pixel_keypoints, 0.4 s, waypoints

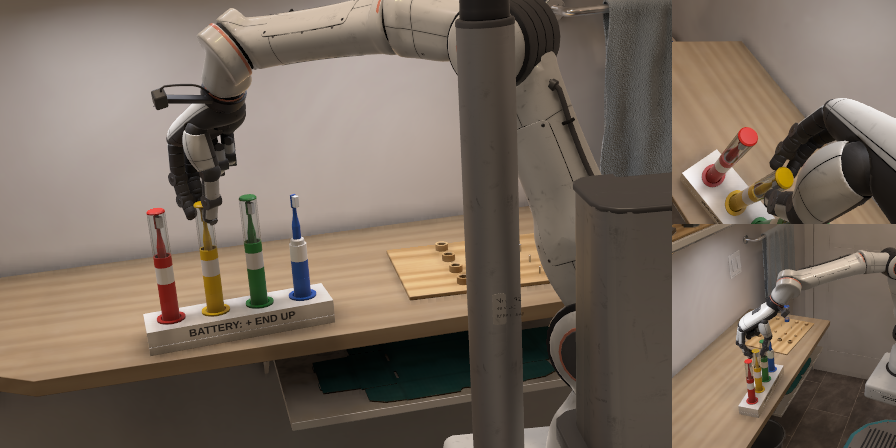R -207 -24 1482, 9 95 31, -54 -22 81, 24, tips 22 42 176, 34 88 178, 8 88 177, -14 61 80, -32 59 72. Camera 639, -8 -95 -31

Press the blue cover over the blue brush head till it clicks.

R359323493377442490363432497t500496500i500506500m501507501r500496510l501496509
